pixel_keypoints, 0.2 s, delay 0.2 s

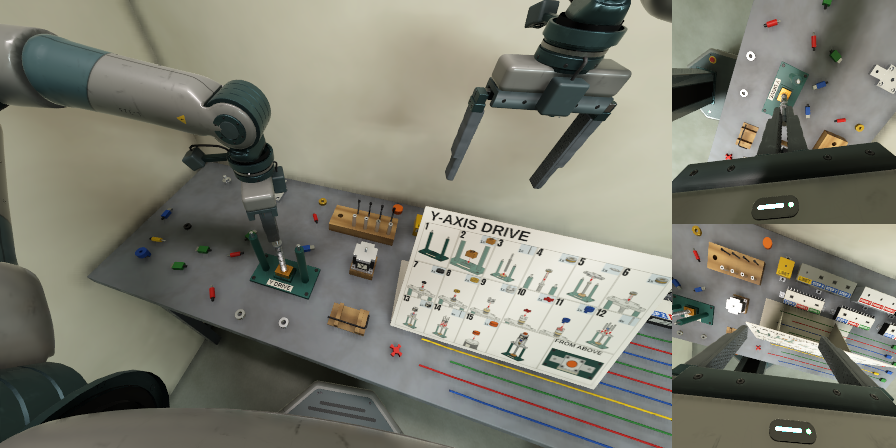R 265 -82 418, 0 64 77, 99 12 -10, 128. L -136 19 536, -2 64 77, -26 -75 62, 9. Base. Head 9 50. Camera 1397, 0 -64 -77

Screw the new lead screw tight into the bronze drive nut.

R700317501 L425451503441508495433517511 B500500500 E500499
